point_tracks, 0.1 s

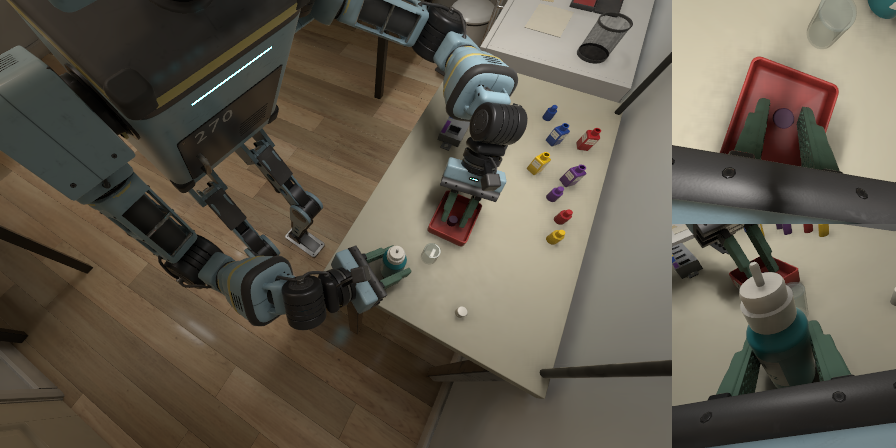R 122 77 629, 84 -27 46, 48 77 -42, 45. L 258 -13 681, -15 80 58, -92 -33 21, 28. Base. Camera 1442, -6 -45 -89
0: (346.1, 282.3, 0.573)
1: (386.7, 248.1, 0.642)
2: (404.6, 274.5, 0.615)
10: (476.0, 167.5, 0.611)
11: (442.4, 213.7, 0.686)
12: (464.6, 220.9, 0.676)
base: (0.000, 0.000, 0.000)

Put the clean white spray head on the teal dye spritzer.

0: (346.1, 283.1, 0.580)
1: (387.1, 251.7, 0.649)
2: (401.8, 273.4, 0.627)
10: (477.8, 165.6, 0.605)
11: (443.5, 212.4, 0.679)
12: (466.0, 219.7, 0.669)
